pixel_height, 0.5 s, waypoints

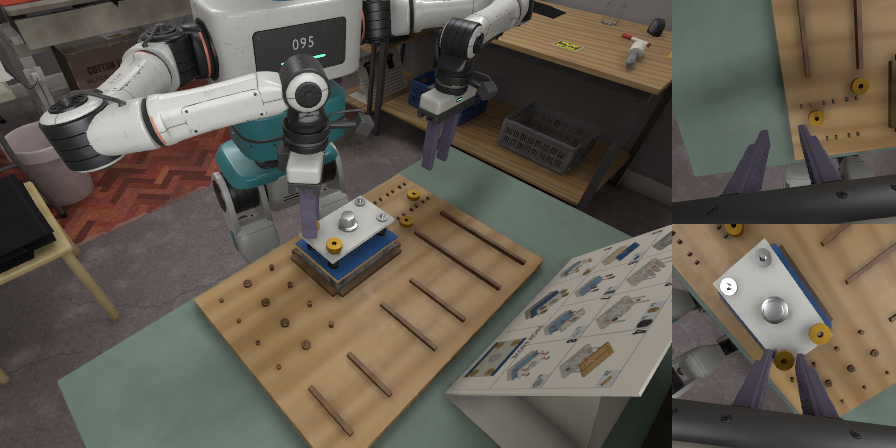R -38 497 522, 0 100 1, -5 1 -100, 34. L 228 516 753, 0 100 0, -74 0 -68, 42. Base. Camera 619, 1 69 72, 100 -1 0

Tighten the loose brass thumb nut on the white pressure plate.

R310222122499499500488 L434158103
